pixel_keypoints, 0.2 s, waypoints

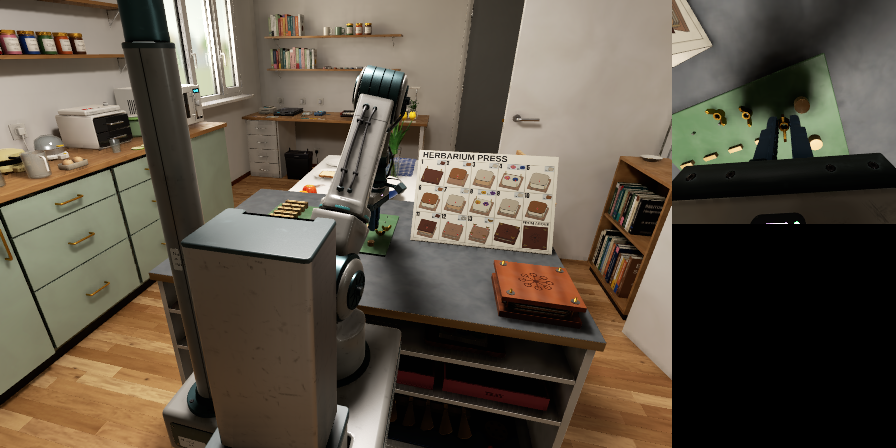R 118 5 1180, 0 91 42, -54 36 -76, 14. Base. Camera 560, -1 -91 -42

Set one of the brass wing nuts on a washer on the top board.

R557451458556505454552508464 B500500500
